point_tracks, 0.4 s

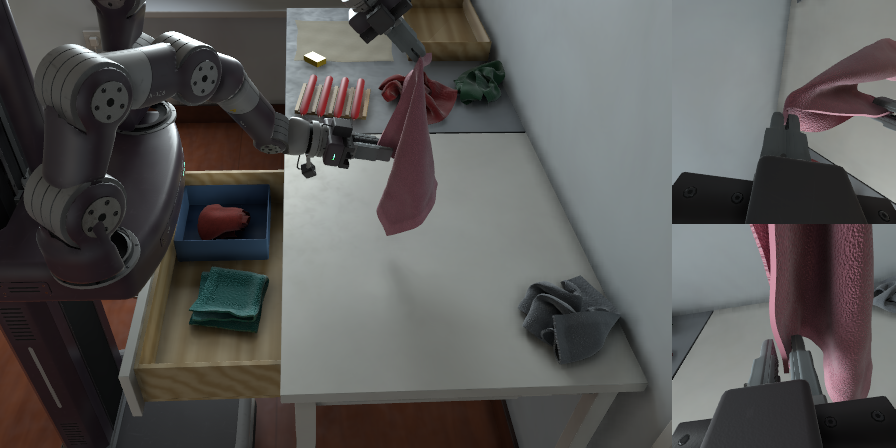R 94 -144 1212, 96 11 26, 12 67 -73, 16. L 136 -296 1058, 67 55 49, -74 49 46, 3. Base. Camera 1015, 2 -74 -67
0: (323.8, 140.0, 1.181)
1: (381.5, 143.7, 1.226)
2: (384.7, 154.5, 1.199)
10: (369.3, -1.8, 0.999)
11: (409.5, 53.6, 1.063)
12: (420.2, 45.3, 1.053)
base: (0.000, 0.000, 0.000)

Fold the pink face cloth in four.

0: (318.7, 140.2, 1.177)
1: (376.9, 144.2, 1.220)
2: (379.8, 154.2, 1.196)
10: (369.3, -1.8, 0.999)
11: (409.1, 53.9, 1.064)
12: (420.8, 44.9, 1.052)
